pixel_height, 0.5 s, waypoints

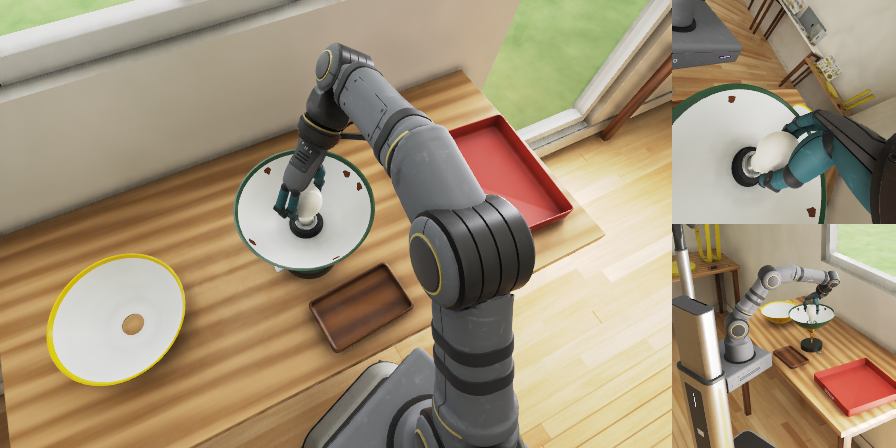R -43 585 351, 0 100 0, -66 0 -76, 51, tips 12 6 105, 20 70 105, 6 71 105. Base. Camera 797, 1 88 47, 100 -1 0

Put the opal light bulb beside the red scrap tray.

R303197220500493500486t501516499i499491499m500490498 B501500500
